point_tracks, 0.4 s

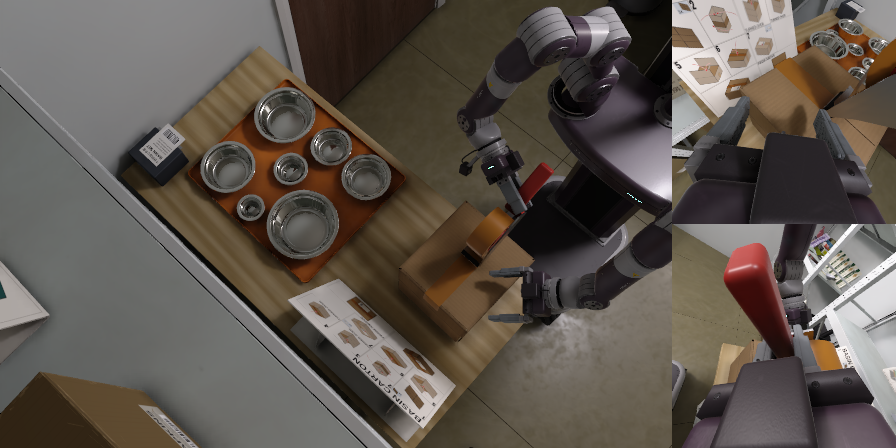R 413 -41 1493, 46 89 -3, -54 26 -80, 27. L 371 167 1557, -81 10 58, 9 -95 29, 94. Base. Camera 2649, -7 -30 -95
0: (495.5, 157.0, 1.496)
1: (524.1, 202.2, 1.511)
2: (517.3, 207.2, 1.474)
10: (545.9, 292.8, 1.487)
11: (495.2, 271.2, 1.574)
12: (494.3, 319.4, 1.541)
base: (0.000, 0.000, 0.000)

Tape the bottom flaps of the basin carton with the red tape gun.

0: (495.0, 157.4, 1.496)
1: (522.0, 203.8, 1.502)
2: (518.9, 206.2, 1.486)
10: (545.6, 292.9, 1.488)
11: (494.9, 271.3, 1.574)
12: (494.1, 319.6, 1.541)
base: (-0.042, -0.002, 0.000)
